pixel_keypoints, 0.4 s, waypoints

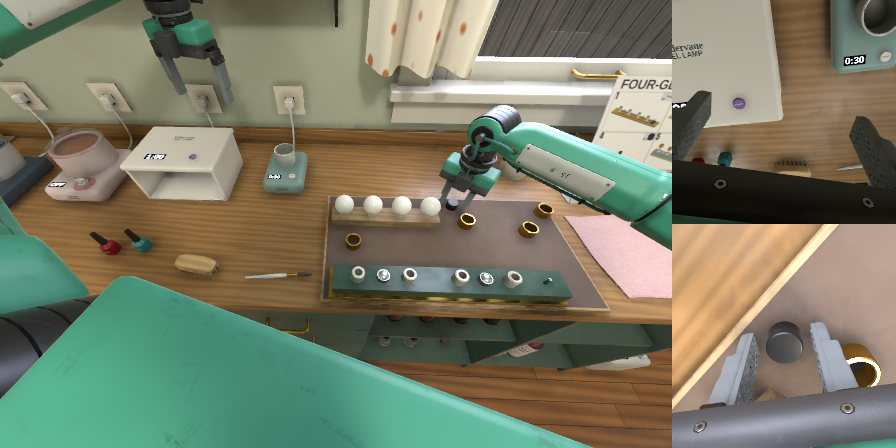R 304 -56 648, 0 61 79, 77 51 -39, 42. L -282 -282 532, 0 61 79, 95 25 -20, 110. Base. Camera 1368, 0 -61 -79

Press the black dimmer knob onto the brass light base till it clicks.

R635411500611463488619469513 L339196500394309500343295500 B500500500
